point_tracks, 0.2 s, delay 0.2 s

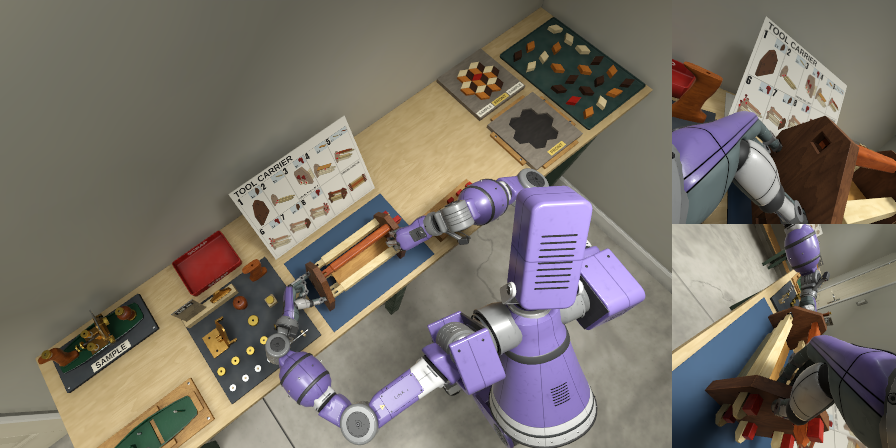R 191 38 1282, -24 -6 97, -81 56 -17, 13, tips 15 35 124, 22 63 124, 4 63 122, -10 40 66. L -61 185 1293, 79 -37 49, 56 76 -33, 56, tips 14 3 125, 15 -92 127, 6 -44 65, -10 -41 57. Base. Camera 1349, -8 -36 -93
0: (415.6, 239.7, 1.166)
1: (402.9, 232.6, 1.285)
2: (394.2, 238.8, 1.279)
3: (0.015, 0.035, 0.124)
4: (0.022, 0.063, 0.124)
5: (0.004, 0.063, 0.122)
6: (-0.010, 0.040, 0.066)
10: (281.2, 302.2, 1.234)
11: (321.9, 294.4, 1.281)
12: (308.2, 274.0, 1.306)
13: (0.014, 0.003, 0.125)
14: (0.015, -0.092, 0.127)
15: (0.006, -0.044, 0.065)
16: (-0.010, -0.041, 0.057)
base: (0.000, 0.000, 0.000)

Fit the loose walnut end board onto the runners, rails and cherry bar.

0: (415.3, 239.8, 1.173)
1: (401.3, 234.0, 1.291)
2: (396.1, 237.7, 1.288)
3: (0.019, 0.062, 0.112)
4: (0.021, 0.049, 0.119)
5: (0.005, 0.050, 0.117)
10: (281.6, 301.7, 1.235)
11: (322.4, 294.4, 1.281)
12: (308.4, 273.4, 1.307)
13: (0.014, 0.001, 0.124)
14: (0.021, -0.103, 0.125)
15: (0.006, -0.045, 0.064)
